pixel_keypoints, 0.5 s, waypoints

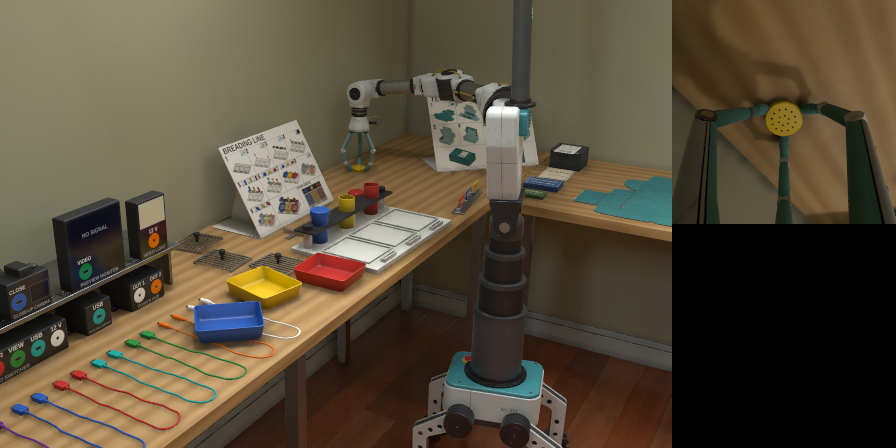R 86 -216 3193, -1 93 35, -10 35 -93, 52, tips 0 -33 198, 28 16 199, -27 16 199. Base. Camera 1794, 0 -93 -35

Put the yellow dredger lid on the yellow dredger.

R522335484522380482521385486t500513498i483489495m517490495 B500500500
